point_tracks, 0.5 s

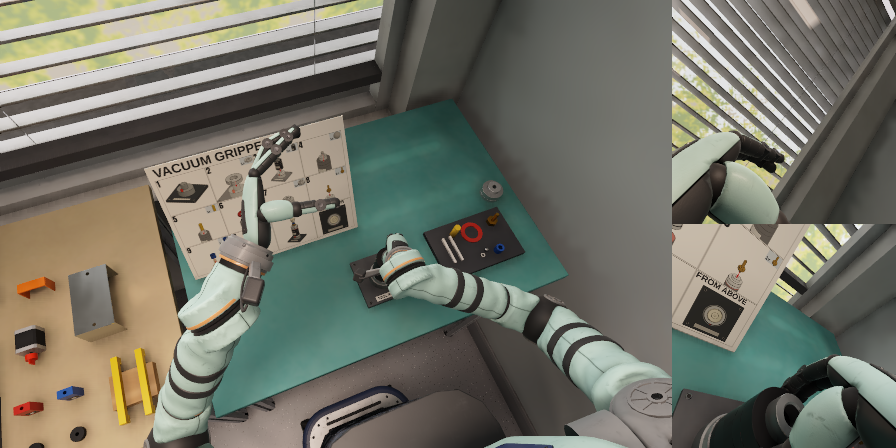R 116 78 899, -6 45 89, 19 -87 45, 50, tips 15 6 105, 18 69 105, 3 68 105. L -29 -67 494, 87 -48 14, 49 87 -6, 81, tips 13 10 103, 18 -89 104, 3 -89 105. Base. Camera 953, 4 -44 -90
0: (398.5, 235.6, 0.791)
1: (385.8, 273.2, 0.883)
2: (390.0, 244.4, 0.914)
3: (0.015, 0.006, 0.105)
4: (0.018, 0.069, 0.105)
5: (0.003, 0.068, 0.105)
10: (221.2, 214.6, 0.477)
11: (331.5, 203.4, 0.491)
12: (291.0, 131.8, 0.497)
13: (0.013, 0.010, 0.103)
14: (0.018, -0.089, 0.104)
15: (0.003, -0.089, 0.105)
base: (0.000, 0.000, 0.000)

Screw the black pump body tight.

0: (398.0, 236.1, 0.791)
1: (379.6, 266.6, 0.890)
2: (396.8, 251.1, 0.908)
3: (0.013, 0.022, 0.104)
4: (0.018, 0.060, 0.105)
5: (0.003, 0.066, 0.105)
10: (220.9, 214.9, 0.477)
11: (331.2, 203.8, 0.491)
12: (290.7, 132.1, 0.497)
